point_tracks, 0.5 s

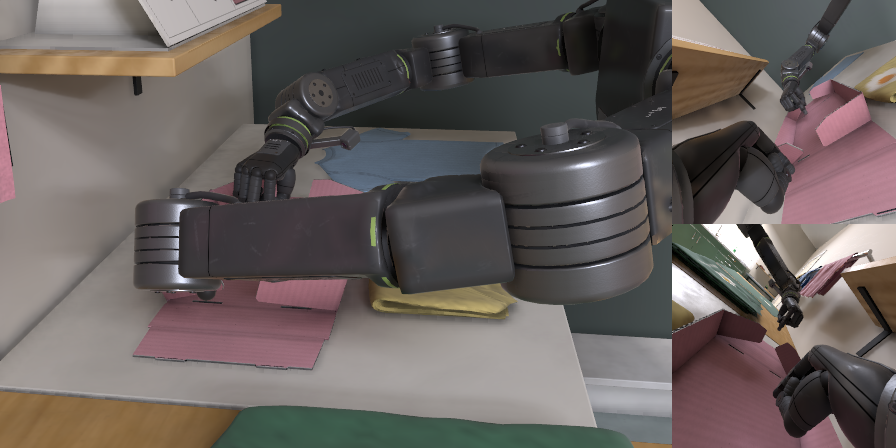R -90 2 1008, -14 99 3, -37 -3 -93, 0, tips 18 37 68, 15 40 104, 5 36 62, -8 34 56, -19 32 50. L -131 66 799, -5 68 73, 13 73 -67, 0, tips 18 -37 67, 14 -40 104, 5 -36 62, -8 -34 56, -19 -32 51. Base. Camera 429, -1 -93 -37
0: (277.9, 132.3, 1.005)
1: (268.6, 224.6, 1.017)
2: (261.6, 224.2, 0.999)
3: (0.018, 0.037, 0.068)
4: (0.015, 0.040, 0.104)
5: (0.005, 0.036, 0.062)
6: (-0.008, 0.034, 0.056)
7: (-0.019, 0.032, 0.050)
10: (198.2, 205.4, 0.711)
11: (207.3, 294.7, 0.792)
12: (207.0, 279.4, 0.805)
13: (0.018, -0.037, 0.067)
14: (0.014, -0.040, 0.104)
15: (0.005, -0.036, 0.062)
16: (-0.008, -0.034, 0.056)
17: (-0.019, -0.032, 0.051)
base: (0.000, 0.000, 0.000)

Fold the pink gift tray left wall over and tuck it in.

0: (274.8, 129.6, 0.985)
1: (258.4, 223.3, 0.989)
2: (250.3, 221.1, 0.971)
3: (0.017, 0.037, 0.068)
4: (0.015, 0.040, 0.105)
5: (0.005, 0.036, 0.063)
10: (222.2, 220.4, 0.684)
11: (236.4, 302.2, 0.773)
12: (238.0, 285.2, 0.785)
14: (0.014, -0.041, 0.105)
15: (0.005, -0.037, 0.063)
